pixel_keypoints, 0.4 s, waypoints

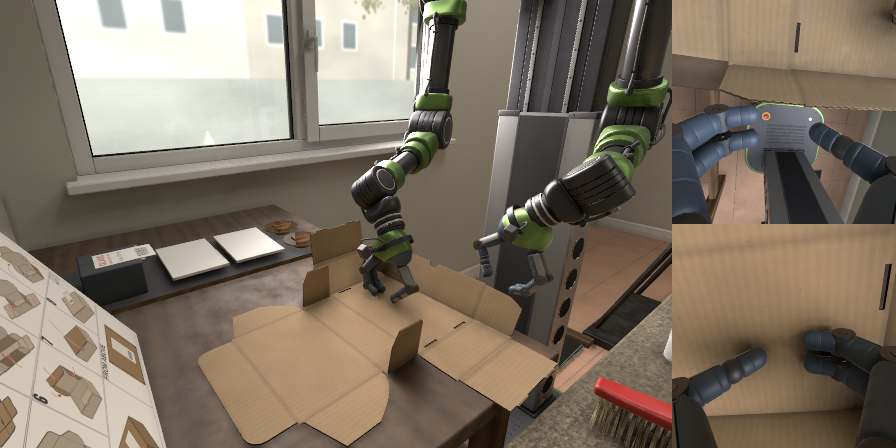R 105 158 765, -9 97 25, -62 -25 75, 30, tips 0 -23 127, 12 23 130, -12 24 128. L 312 115 688, -25 91 32, -60 -41 69, 42, tips 0 30 130, 12 -29 131, -12 -29 131. Base. Camera 410, -2 -94 -34

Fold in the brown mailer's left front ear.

R555534505558621503539605509t500499502i500500500m500500502 L682537516635601510663634497t500502500i500498500m500498500 B500500500
